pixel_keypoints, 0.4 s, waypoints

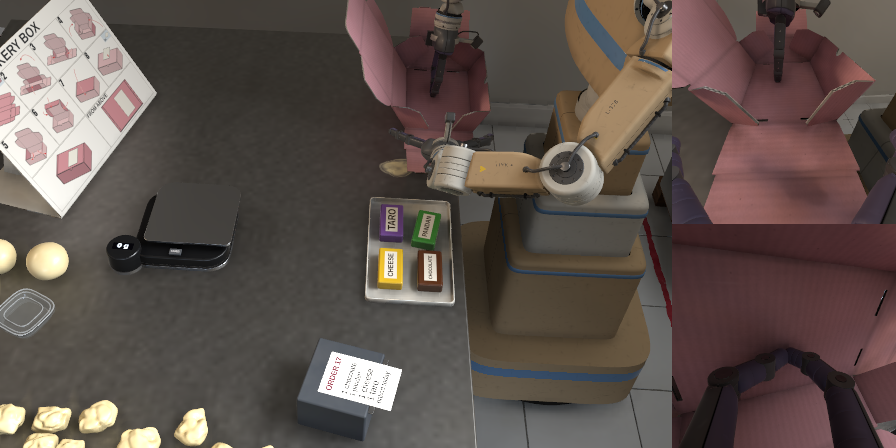R 226 -309 1822, -14 88 45, -2 45 -89, 0, tips 0 -3 142, 0 6 146. L 225 -195 1684, 6 -44 89, 100 6 -4, 126, tips 0 102 127, 0 -103 128. Base. Camera 1114, 2 -69 -72

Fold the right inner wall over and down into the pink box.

R606228503596301502597305503t500516492i500469481 L605372537634345534568339534t500500500i500501500 B500500500
